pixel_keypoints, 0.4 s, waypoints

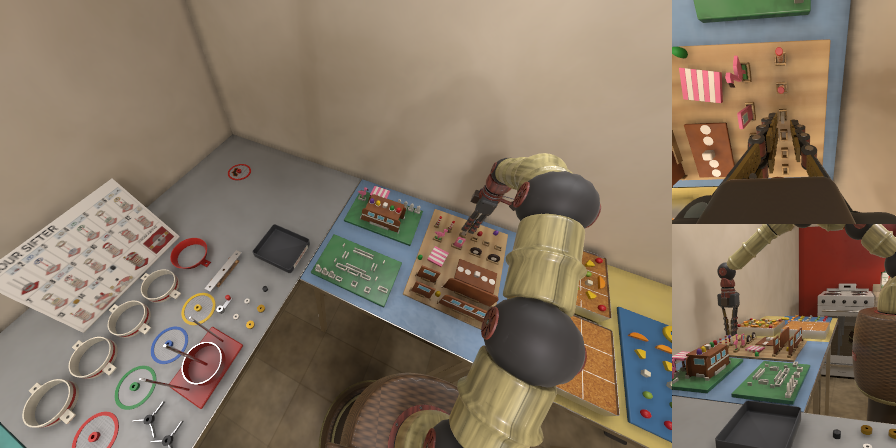R 512 5 1048, 0 59 81, 45 -72 53, 20. Base. Camera 935, 0 -59 -81

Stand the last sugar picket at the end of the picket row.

R641479527627513524629502524 B500500500
